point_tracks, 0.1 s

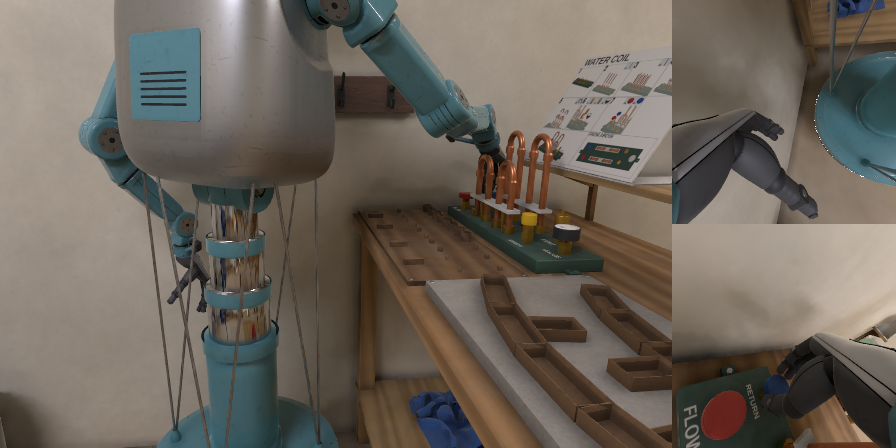R 436 -103 1332, 1 96 27, 74 -19 65, 37, tips 19 18 124, 21 69 124, 4 71 124. L -397 214 1260, -28 94 -22, -44 -32 -84, 96, tips 15 12 123, 21 -106 124, 4 -106 125. Base. Camera 1078, 0 -97 -25
0: (492.6, 144.0, 1.300)
1: (483.6, 188.1, 1.314)
2: (494.2, 185.3, 1.351)
3: (0.019, 0.018, 0.124)
4: (0.021, 0.069, 0.124)
5: (0.004, 0.071, 0.124)
10: (201.8, 260.2, 1.287)
11: (170.8, 298.8, 1.212)
12: (201.4, 306.7, 1.309)
13: (0.015, 0.012, 0.123)
14: (0.021, -0.106, 0.124)
15: (0.004, -0.106, 0.125)
base: (0.000, 0.000, 0.000)

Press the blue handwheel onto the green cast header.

0: (483.2, 136.2, 1.280)
1: (472.4, 181.4, 1.288)
2: (486.5, 178.3, 1.336)
3: (0.017, 0.010, 0.124)
4: (0.021, 0.081, 0.125)
5: (0.004, 0.082, 0.124)
10: (201.6, 260.3, 1.286)
11: (170.7, 299.0, 1.212)
12: (201.3, 306.8, 1.309)
base: (0.000, 0.000, -0.001)
